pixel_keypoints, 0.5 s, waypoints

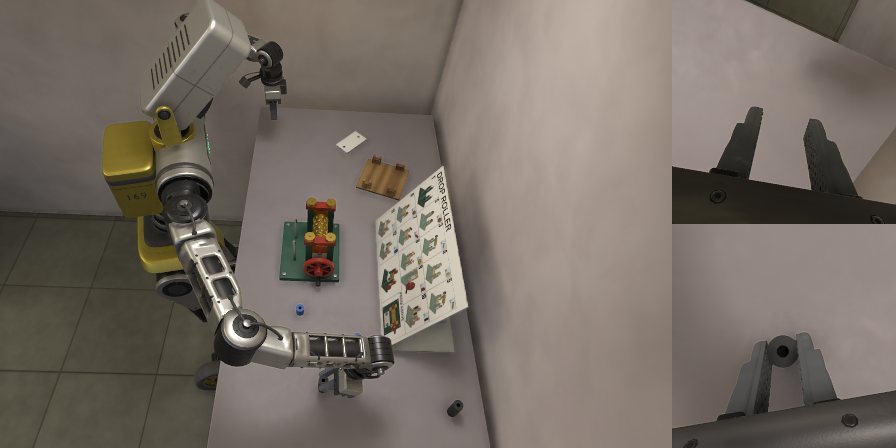R -27 373 1103, -55 50 67, -1 -80 59, 22. L -205 -368 1518, -6 59 80, -15 -80 58, 36. Base. Camera 1166, 6 -59 -80

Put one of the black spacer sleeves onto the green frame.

R516690473488722481487710468 L435285500436323500437340500 B500500500
